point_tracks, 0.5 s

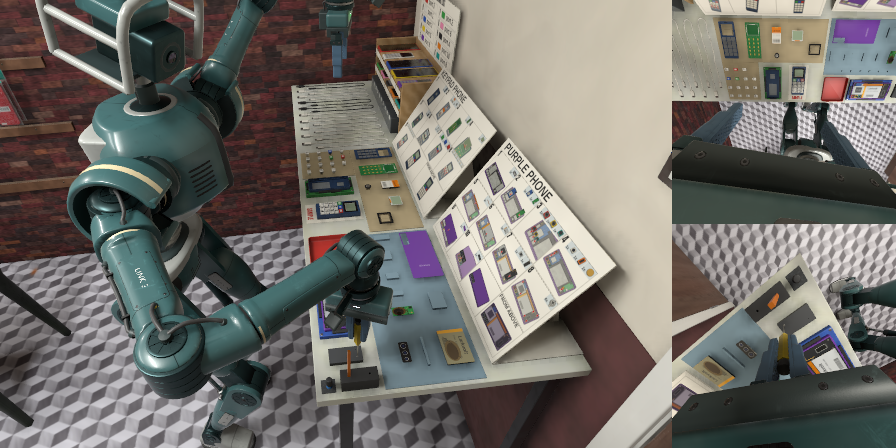R 42 205 815, 2 76 65, -96 -18 23, 13. L 10 -385 1025, 2 76 65, -11 65 -75, 110. Base. Camera 776, -2 -76 -65
0: (358.2, 289.8, 0.737)
1: (365.5, 333.6, 0.811)
2: (348.7, 329.6, 0.818)
10: (338.6, 6.5, 0.947)
11: (336.5, 71.8, 0.976)
12: (341.9, 51.8, 1.074)
base: (0.000, 0.000, 0.000)

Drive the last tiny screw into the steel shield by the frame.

0: (358.0, 290.1, 0.737)
1: (362.0, 333.0, 0.813)
2: (351.7, 330.6, 0.818)
10: (338.7, 6.7, 0.947)
11: (336.5, 71.9, 0.976)
12: (341.9, 51.9, 1.074)
